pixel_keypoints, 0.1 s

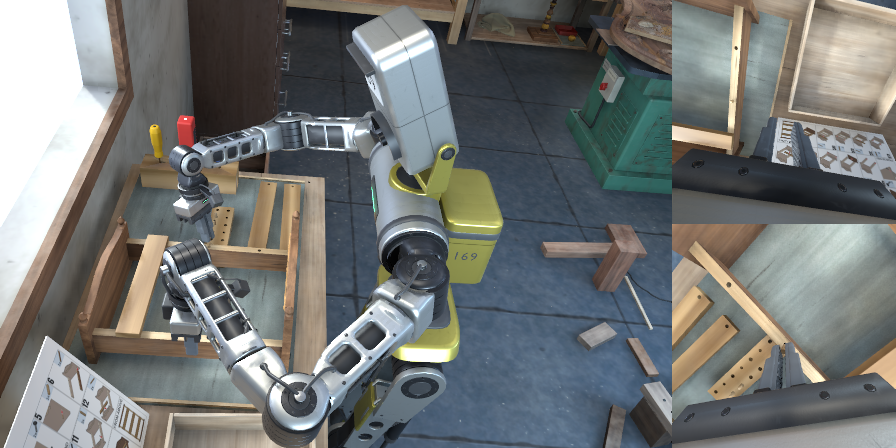R -315 28 1464, 10 81 57, -50 54 -68, 6. L -257 213 1079, -11 74 66, 0 67 -74, 22. Base. Camera 1166, 11 -74 -67

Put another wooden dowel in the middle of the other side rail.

R360455501374513500369520503 L354609500
